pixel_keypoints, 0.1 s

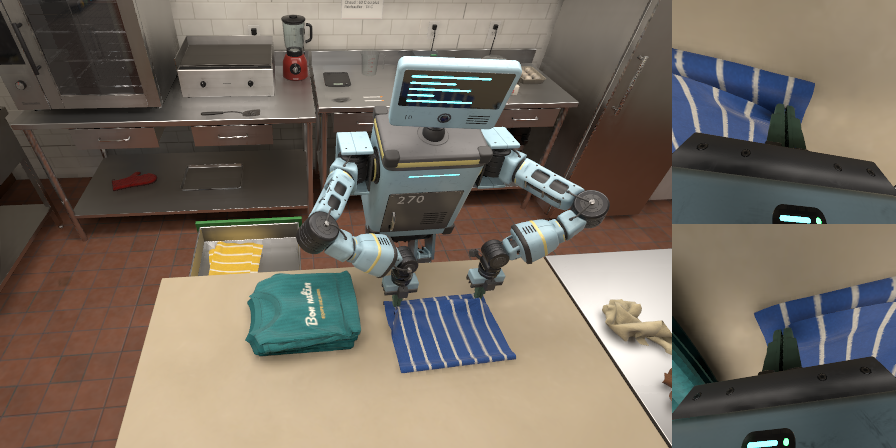R 209 271 1416, -2 75 66, 99 -8 13, 2. L 503 252 1449, -3 75 66, 99 -7 12, 2. Base. Camera 2004, 3 -75 -67

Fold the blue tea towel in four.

R562580506557615506560614505 L648571506641604505638604506 B500500500
